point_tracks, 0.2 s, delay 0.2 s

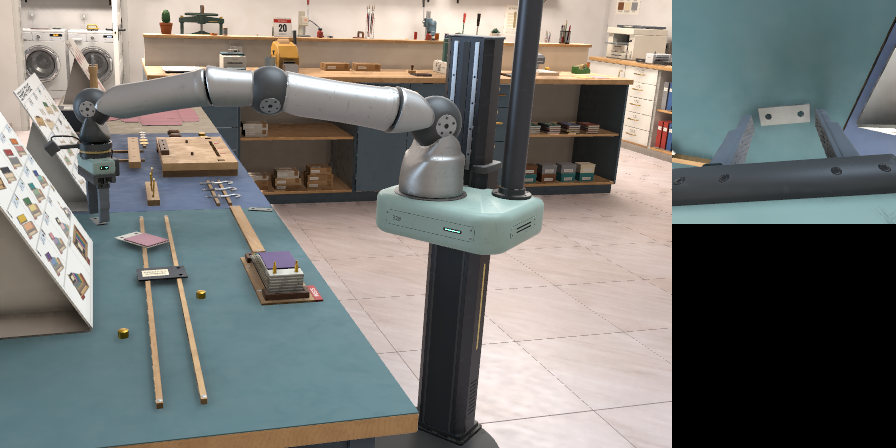R -505 -26 1638, -3 96 28, -55 -25 79, 65. Camera 471, 4 -96 -28
0: (94.6, 155.4, 1.605)
1: (103.9, 215.8, 1.604)
2: (91.6, 206.3, 1.672)

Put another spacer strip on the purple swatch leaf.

0: (94.8, 159.5, 1.607)
1: (104.2, 219.8, 1.606)
2: (91.8, 210.2, 1.674)
